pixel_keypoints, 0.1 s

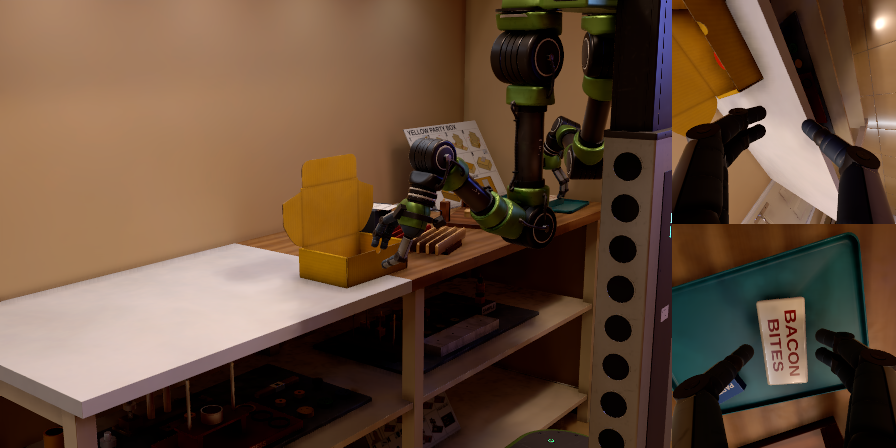R 725 -107 2915, 13 94 33, 73 13 -67, 68, tips 0 -43 145, 12 42 146, -12 43 147. L 103 60 1838, -49 67 57, 19 71 -68, 39, tips 0 29 146, 12 -28 146, -12 -28 147. Base. Camera 563, -1 -98 -21

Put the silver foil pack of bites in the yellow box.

R709409501700458500720461502t500502500i500499500m500498500 L577484500550558499544523501t500500500i500500500m500500500 B500500500
